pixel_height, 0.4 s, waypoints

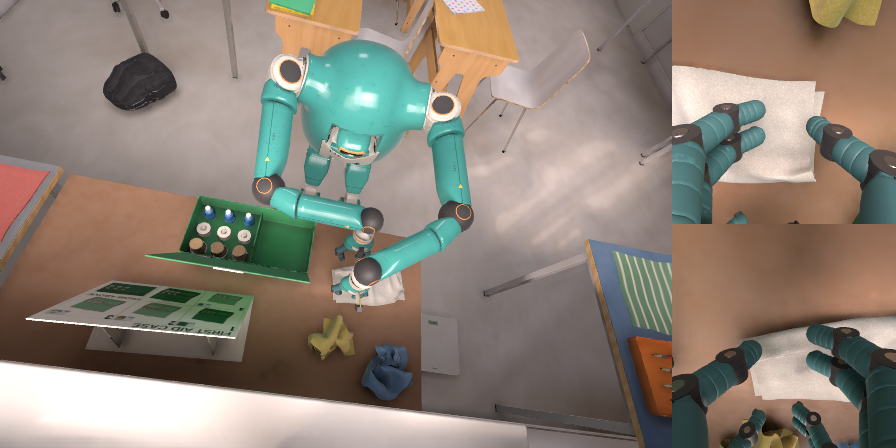R 230 961 347, -1 99 -12, 100 1 2, 34, tips 0 -26 145, 12 25 147, -12 25 147. L 221 976 235, 0 100 0, -100 0 -3, 31, tips 0 26 146, 12 -22 147, -12 -22 147. Base. Camera 1028, 17 89 43, 98 -18 0

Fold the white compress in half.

R345256066499496500501t500500500i500500500m500500500 L342293029500500498499t500498500i500499500m500499500
